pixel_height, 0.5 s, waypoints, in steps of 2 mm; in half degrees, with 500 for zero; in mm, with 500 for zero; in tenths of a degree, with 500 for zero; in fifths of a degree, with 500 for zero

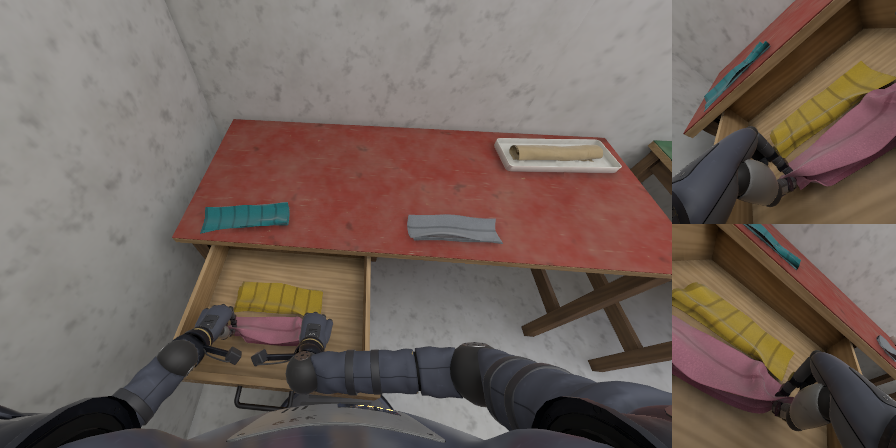R -65 781 188, 0 100 6, 9 -6 99, 0, tips 15 36 125, 17 51 125, 7 45 63, -10 43 56, -22 42 51. L -288 781 206, 1 100 5, -9 5 -99, 0, tips 15 -36 125, 17 -52 126, 6 -45 63, -10 -43 56, -22 -42 51. Base. Head 0 54. Camera 1496, 0 81 58, 100 0 0

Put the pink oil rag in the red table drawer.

R311339348498500500500t503528488i505473486m500499500r499500499l501499501 L232333348498500501500t503473488i504526487m500500500r500500500l500500500 B500500500 E499500
